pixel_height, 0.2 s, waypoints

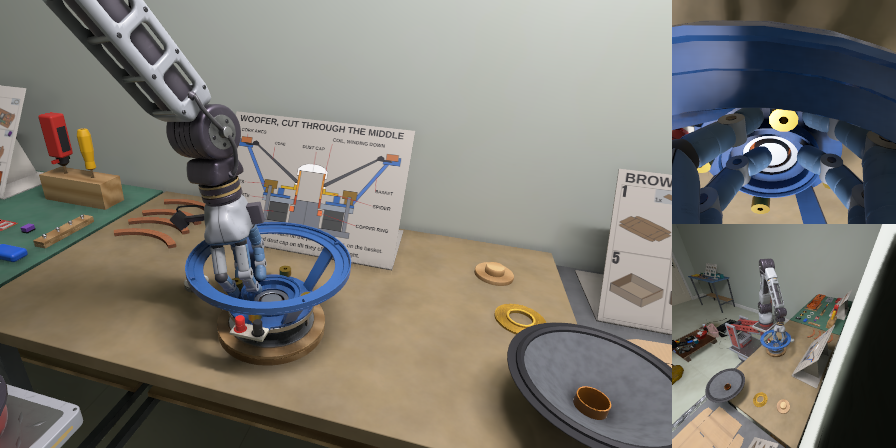R -129 406 589, 19 98 -1, 3 0 100, 28, tips 18 -23 147, 18 22 146, -18 18 146, -18 -18 146. Base. Camera 488, 2 45 89, 100 -5 0

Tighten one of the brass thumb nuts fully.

R247280082500502500495t500502500i500498500m500501500r500499500 B500500500
